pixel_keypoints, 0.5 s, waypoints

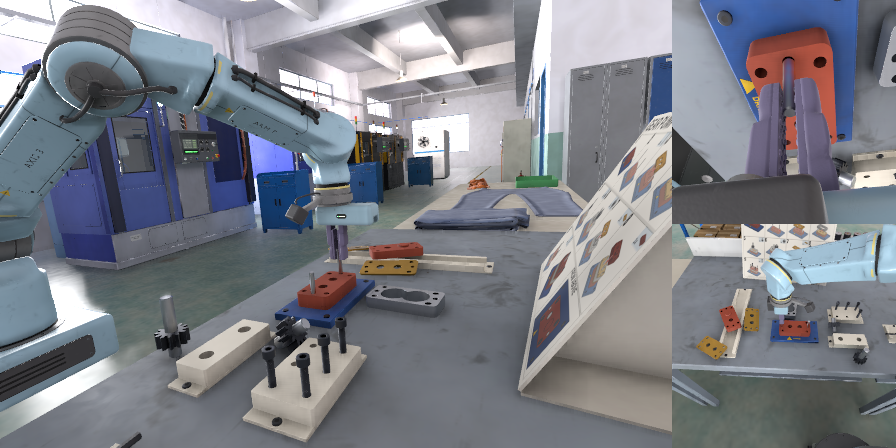R 2 51 634, 8 98 17, 89 1 -45, 7. Camera 237, -8 -98 -18

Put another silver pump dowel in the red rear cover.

R496454504496551502506552507
